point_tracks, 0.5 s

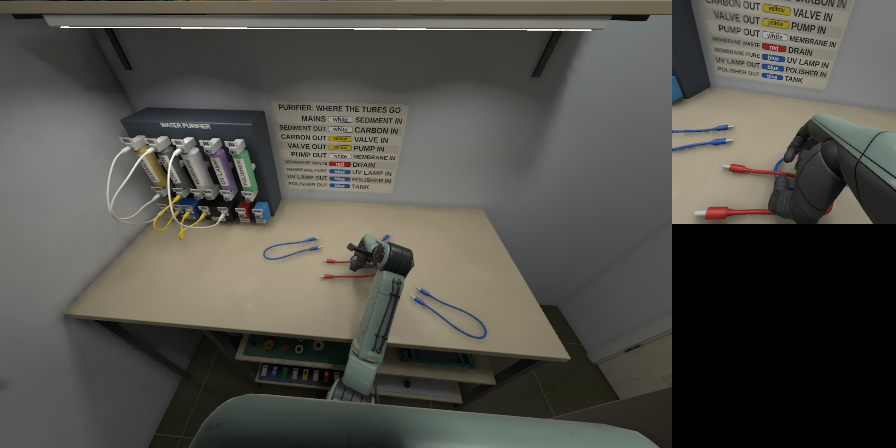R 64 123 805, -43 56 71, 31 -64 70, 11, tips 23 35 129, 23 78 131, 8 52 89, -13 49 80. Base. Head -86 43. Camera 690, 0 -73 -68
0: (372.4, 241.3, 0.720)
1: (352.2, 262.0, 0.795)
2: (354.6, 255.3, 0.816)
3: (0.023, 0.035, 0.129)
4: (0.023, 0.078, 0.131)
5: (0.008, 0.052, 0.089)
6: (-0.013, 0.049, 0.080)
base: (0.000, 0.000, 0.000)
head: (-1.500, 0.749)

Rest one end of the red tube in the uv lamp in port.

0: (362.3, 245.5, 0.707)
1: (342.9, 269.8, 0.770)
2: (343.0, 262.2, 0.792)
3: (0.022, 0.034, 0.129)
4: (0.023, 0.078, 0.130)
5: (0.007, 0.053, 0.089)
